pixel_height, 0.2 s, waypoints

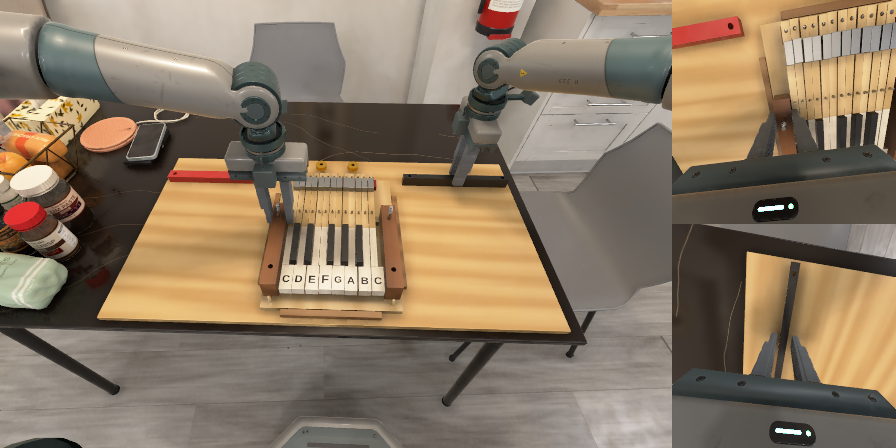R 286 521 567, 0 100 0, -3 0 -100, 26. L -113 496 420, 0 100 0, 100 0 -3, 28. Base. Head 2 51. Camera 566, 0 78 63, 100 0 0

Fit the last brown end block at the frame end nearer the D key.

R456174044500500500500 L279216065500500500472 B500500500
